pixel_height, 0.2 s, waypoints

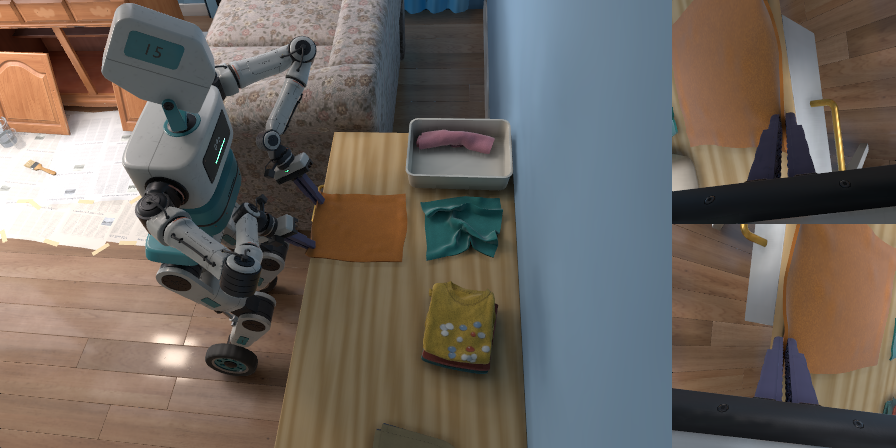R -249 1478 1043, 56 81 15, 83 -55 -12, 5. L -225 1480 1218, 49 82 -29, -83 54 12, 7. Base. Camera 1493, -9 79 60, 99 11 0

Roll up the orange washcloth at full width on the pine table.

R309244014500500501501 L318199014500500499501
